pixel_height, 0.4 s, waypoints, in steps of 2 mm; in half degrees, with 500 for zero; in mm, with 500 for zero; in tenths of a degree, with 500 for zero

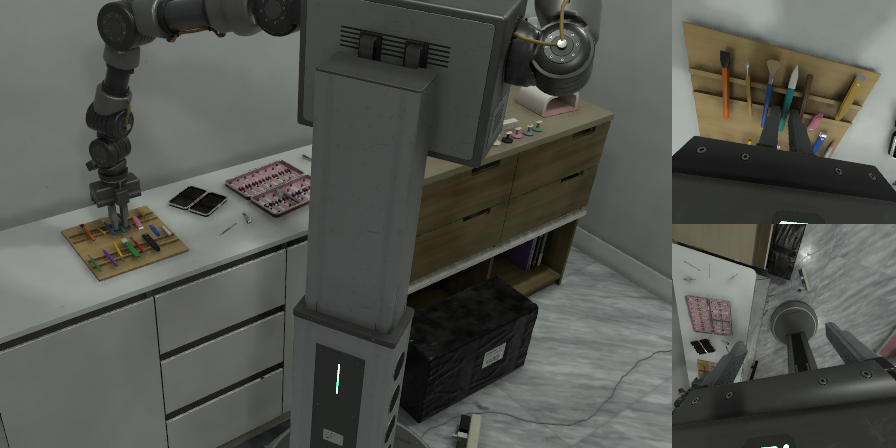R 312 556 1660, 0 100 0, 91 0 -41, 110. L -480 1028 1552, 1 100 0, 80 -1 60, 14. Base. Camera 1828, 3 54 84, 100 -6 0

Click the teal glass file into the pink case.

R456042636 L119222400499501500489 B500500499
